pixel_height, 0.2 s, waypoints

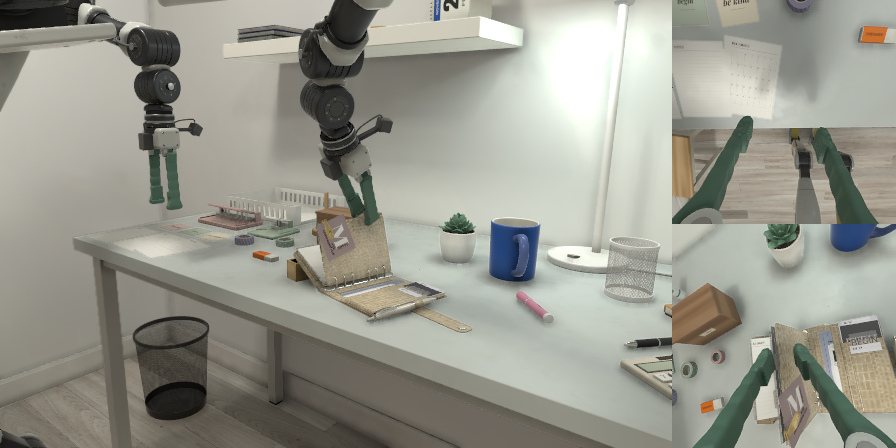R 56 205 1022, 29 85 45, 59 21 -78, 27. L -388 209 1180, 0 100 0, 65 0 -76, 83. Camera 346, 0 22 98, 100 0 0

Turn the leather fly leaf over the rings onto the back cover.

R368214137506501505499 L164199137500499500500
